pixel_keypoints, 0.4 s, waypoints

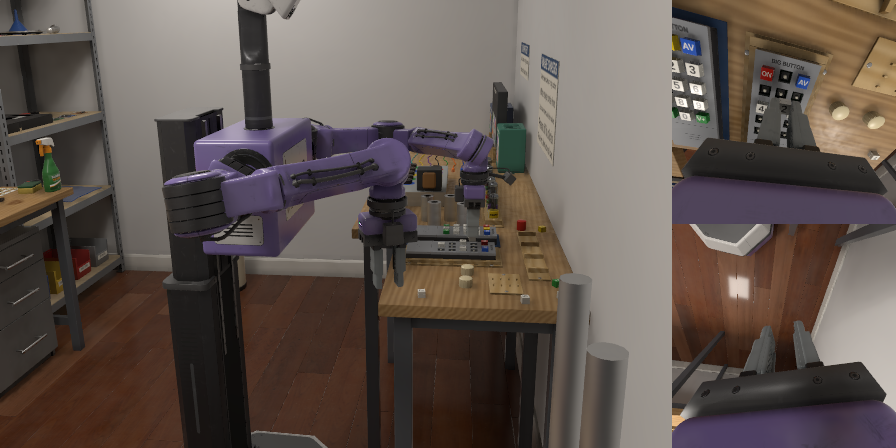R 93 99 1220, 3 96 29, 98 -8 17, 28. L 341 17 1702, 3 96 28, -13 29 -95, 15. Base. Camera 589, -3 -96 -29

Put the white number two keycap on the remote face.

R550485500 L638447505637518509636514501 B500500500
